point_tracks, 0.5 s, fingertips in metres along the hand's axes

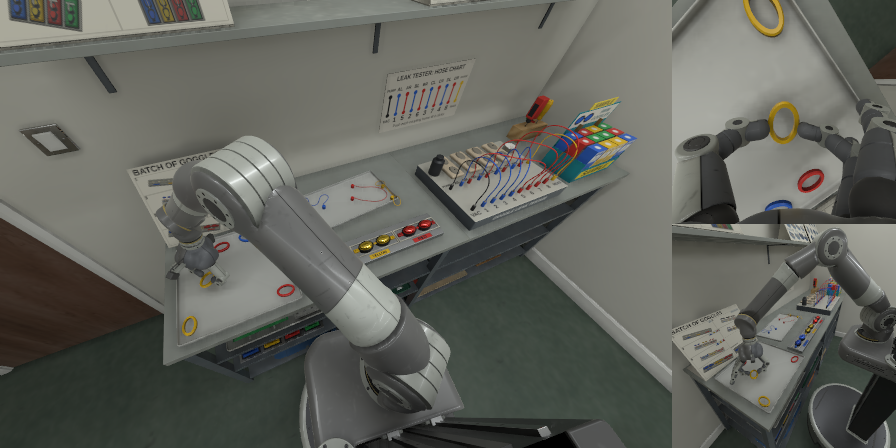R -422 178 791, -13 72 68, -93 -33 17, 34, tips 0 -30 158, 30 101 173, 0 27 160, -30 101 174. Base. Camera 1593, 0 -62 -78
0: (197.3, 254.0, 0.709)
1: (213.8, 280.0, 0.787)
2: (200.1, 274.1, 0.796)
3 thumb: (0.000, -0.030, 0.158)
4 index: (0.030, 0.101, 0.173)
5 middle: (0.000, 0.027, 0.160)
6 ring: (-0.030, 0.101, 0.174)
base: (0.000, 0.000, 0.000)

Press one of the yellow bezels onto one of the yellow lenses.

0: (199.6, 250.4, 0.699)
1: (214.1, 276.3, 0.778)
2: (204.1, 271.8, 0.785)
3 thumb: (0.000, -0.024, 0.156)
4 index: (0.030, 0.095, 0.176)
5 middle: (0.000, 0.019, 0.157)
6 ring: (-0.030, 0.094, 0.176)
base: (0.000, 0.000, 0.001)
